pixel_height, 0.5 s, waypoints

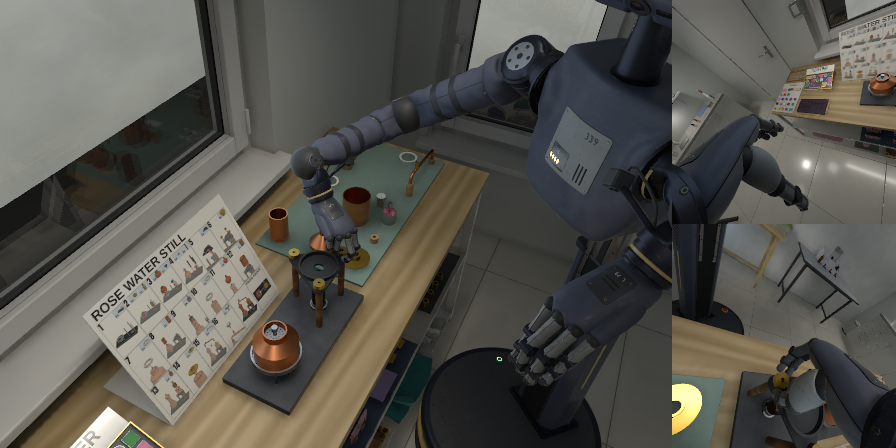R 27 906 928, 1 100 0, 62 0 -78, 25, tips 14 28 125, 24 69 125, 6 67 125, -10 43 56, -22 41 51. L 280 557 410, 0 100 0, 94 0 33, 96, tips 15 12 123, 21 -106 124, 4 -106 125, -13 -107 122, -28 -104 102. Base. Camera 1077, 1 66 75, 100 -2 0

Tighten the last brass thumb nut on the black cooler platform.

R340249171500500500509t501494500i500502500m500503500r500499507l500498508 L559344521 B500500500
